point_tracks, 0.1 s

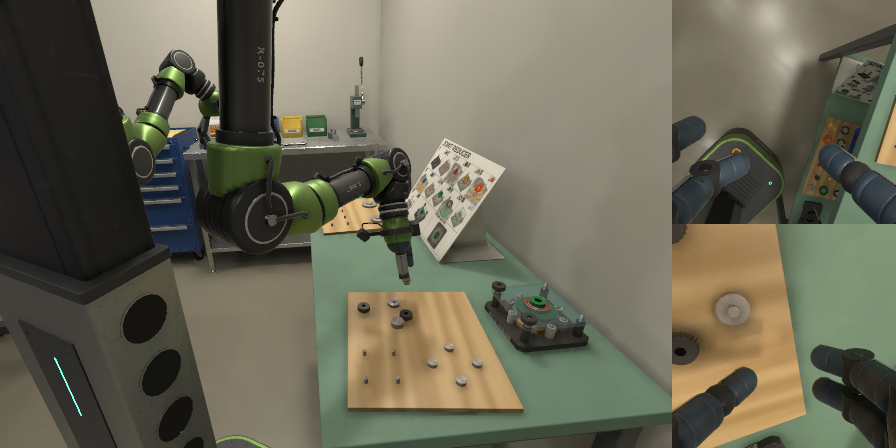R 156 104 802, 26 77 58, 9 -62 78, 34, tips 0 -26 146, 12 25 147, -12 25 146. L -345 -252 1102, 8 83 56, 95 -23 20, 57, tips 0 31 145, 12 -57 147, -12 -29 147. Base. Camera 515, -3 -91 -41
0: (395.7, 228.5, 0.732)
1: (405.2, 278.0, 0.781)
2: (403.8, 260.6, 0.823)
3: (0.000, -0.026, 0.146)
4: (0.012, 0.025, 0.147)
5: (-0.012, 0.025, 0.146)
10: (213.3, 102.1, 1.036)
11: (236.3, 139.3, 1.110)
12: (211.0, 143.8, 1.095)
13: (0.000, 0.031, 0.145)
14: (0.012, -0.057, 0.147)
15: (-0.012, -0.029, 0.147)
base: (0.000, 0.000, 0.000)

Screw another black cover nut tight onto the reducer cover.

0: (406.3, 240.1, 0.709)
1: (411.6, 296.6, 0.738)
2: (401.4, 281.9, 0.786)
4: (0.012, 0.026, 0.147)
10: (213.5, 102.2, 1.036)
11: (236.5, 139.3, 1.111)
12: (211.2, 143.8, 1.095)
15: (-0.012, -0.030, 0.147)
